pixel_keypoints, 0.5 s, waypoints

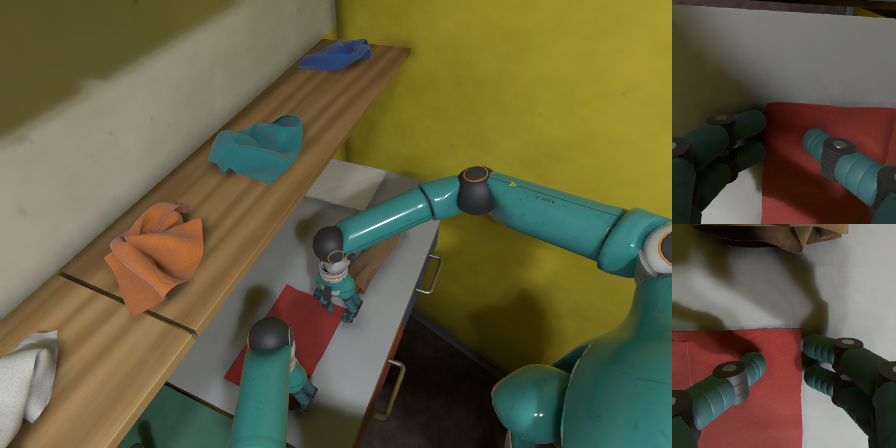R 6 206 952, 7 71 71, 90 26 -34, 24, tips 0 -21 145, 12 21 146, -12 21 146. L -91 351 819, 7 70 72, -91 -26 33, 24, tips 0 22 145, 12 -20 146, -12 -20 146. Base. Camera 1659, -7 -70 -71

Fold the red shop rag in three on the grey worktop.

R496581504494624501505630507t500509500i500493500m500493500 L443715504446749500459757507t500493500i500509500m500509500
